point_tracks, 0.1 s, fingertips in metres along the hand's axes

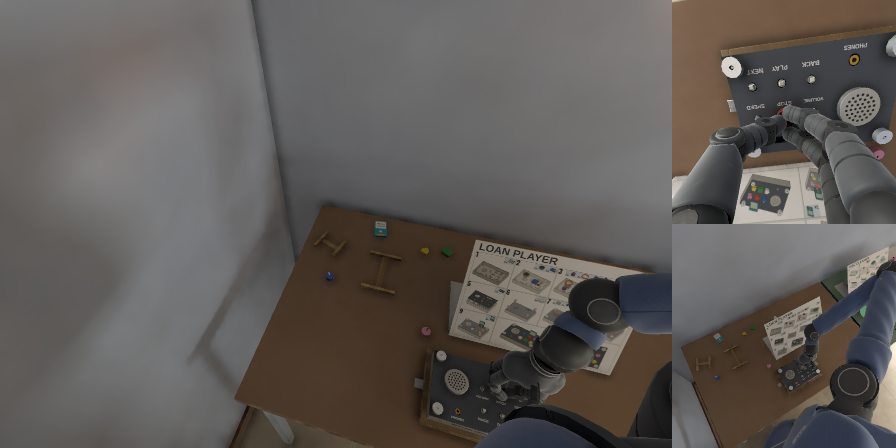R 408 395 769, 0 68 74, -89 -33 31, 0, tips 0 -8 176, 15 7 178, -15 9 178. Base. Camera 922, -1 -68 -74
0: (529.1, 372.2, 0.681)
1: (511.3, 391.3, 0.766)
2: (502.4, 387.1, 0.772)
3 thumb: (0.000, -0.008, 0.176)
4 index: (0.015, 0.007, 0.178)
5 middle: (-0.015, 0.009, 0.178)
base: (0.000, 0.000, 0.000)

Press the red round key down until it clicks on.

0: (527.3, 373.8, 0.687)
1: (509.8, 392.5, 0.772)
2: (500.9, 388.3, 0.779)
3 thumb: (0.000, 0.010, 0.167)
4 index: (0.015, -0.005, 0.172)
5 middle: (-0.015, -0.003, 0.172)
